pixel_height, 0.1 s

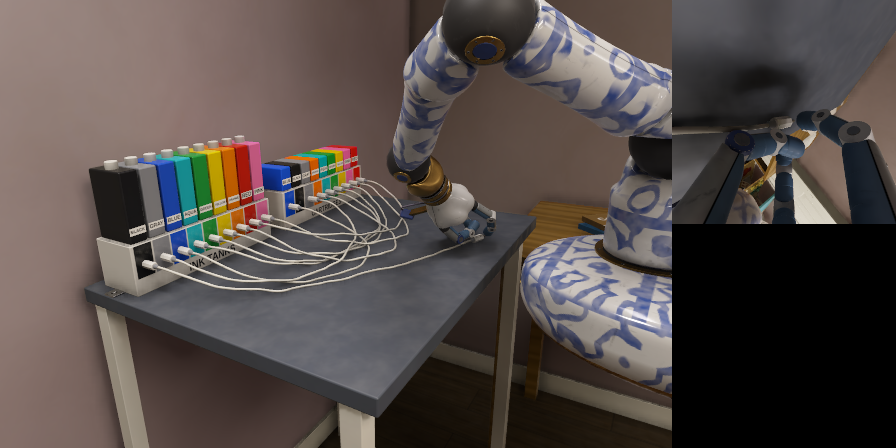R 267 332 932, 60 68 42, 55 -73 40, 23, tips 0 12 127, 20 12 147, -20 12 146. Base. Camera 352, -1 31 95, 100 4 0

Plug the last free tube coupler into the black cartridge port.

R474239007500500501499t500499501i500500500m500500500 B500500500
